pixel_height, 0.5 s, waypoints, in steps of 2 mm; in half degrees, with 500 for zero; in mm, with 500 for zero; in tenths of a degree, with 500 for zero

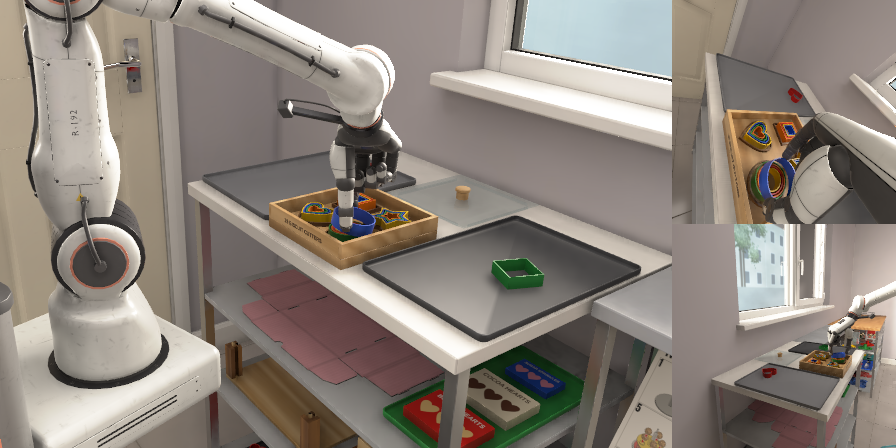R 38 463 1155, -1 100 1, 14 -1 99, 46, tips 21 20 177, 21 113 178, 9 62 103, -14 58 92, -30 55 83. Base. Camera 1391, 1 39 92, 100 -3 0

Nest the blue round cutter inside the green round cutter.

R345206466499487486498t500501500i500499500m500500500r500500499l500500500 B500500500
